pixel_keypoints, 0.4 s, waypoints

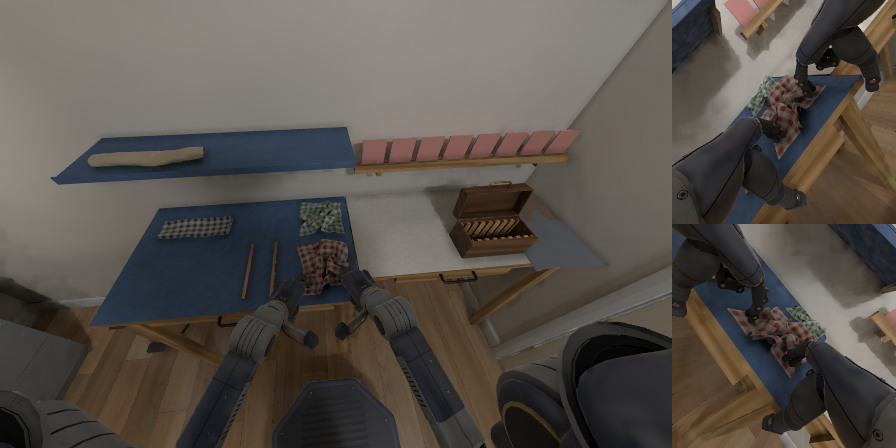R 42 206 669, -4 49 87, -46 -78 42, 85, tips 15 -3 124, 24 97 125, 6 97 125, -10 40 66, -21 39 60. L -108 225 653, 0 49 87, -28 84 -47, 85, tips 15 3 124, 23 -97 126, 7 -97 125, -10 -40 66, -21 -39 60. Base. Head -6 49. Camera 1443, 0 -66 -75

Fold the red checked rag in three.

R517584505520619512507583496t500515500i500486500m500487500r500500500l500500500 L455600504458635511468593495t500486500i500512500m500512500r500500500l500500500 B500500500 E495500
